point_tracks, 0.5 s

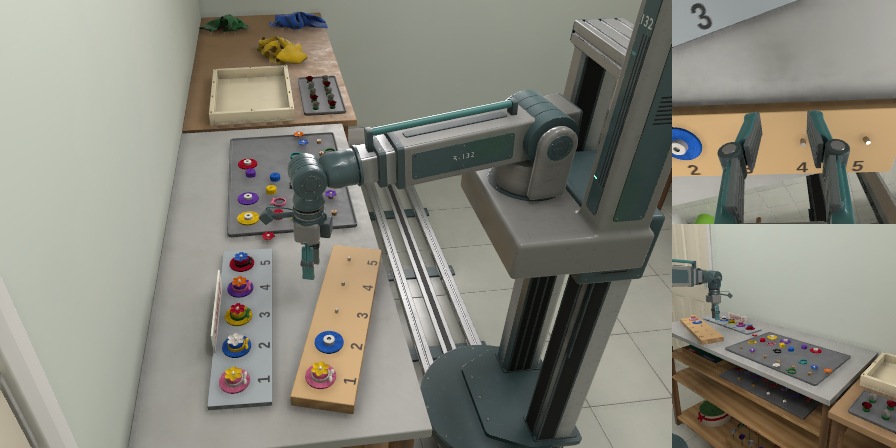R -54 91 1304, 1 81 59, 18 -58 80, 42. Base. Camera 944, 0 -80 -59
0: (308.0, 219.9, 1.233)
1: (307.1, 273.7, 1.279)
2: (313.0, 255.8, 1.328)
base: (0.000, 0.000, 0.000)

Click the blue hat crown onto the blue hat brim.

0: (294.5, 183.8, 1.345)
1: (294.0, 234.3, 1.392)
2: (299.8, 219.0, 1.441)
